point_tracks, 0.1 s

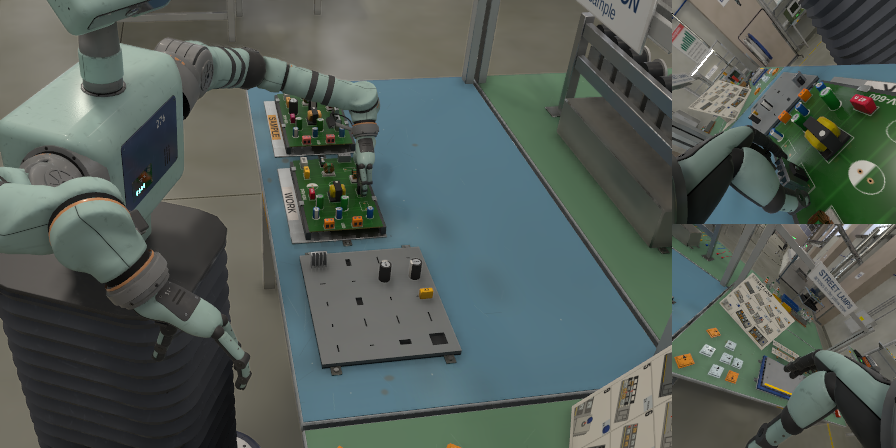R -148 153 817, -4 80 60, 96 19 -19, 81, tips 13 -10 103, 18 89 104, 3 90 105. L 62 -93 1795, -3 84 54, -18 -54 82, 29, tips 13 -11 105, 12 -67 105, 6 -37 61. Base. Camera 1040, 4 -80 -60
0: (191.3, 279.8, 0.745)
1: (157.3, 352.3, 0.827)
2: (242.7, 373.4, 0.808)
3: (0.013, -0.010, 0.103)
4: (0.018, 0.089, 0.104)
5: (0.003, 0.090, 0.105)
10: (363.7, 139.2, 1.730)
11: (359.0, 179.3, 1.815)
12: (363.2, 189.4, 1.775)
13: (0.013, -0.011, 0.105)
14: (0.012, -0.067, 0.105)
15: (0.006, -0.037, 0.061)
base: (0.000, 0.000, 0.000)

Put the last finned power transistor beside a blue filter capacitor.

0: (191.5, 280.0, 0.745)
1: (157.5, 352.4, 0.827)
2: (242.9, 373.5, 0.808)
10: (363.9, 134.6, 1.723)
11: (359.1, 175.0, 1.808)
12: (363.3, 185.1, 1.768)
14: (0.013, -0.068, 0.105)
15: (0.005, -0.037, 0.062)
